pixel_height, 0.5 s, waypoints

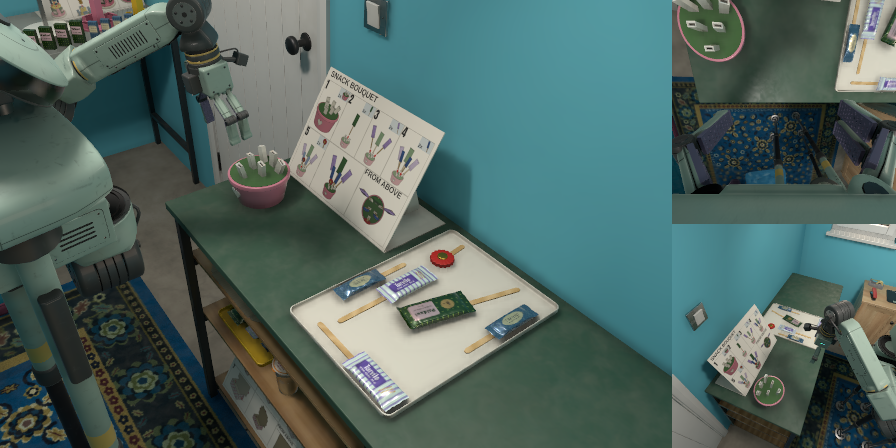R -218 614 1100, 16 99 -2, 60 -11 -79, 120. Base. Camera 923, 0 61 79, 100 0 0

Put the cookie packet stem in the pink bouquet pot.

R224130308500500500501 B491422569
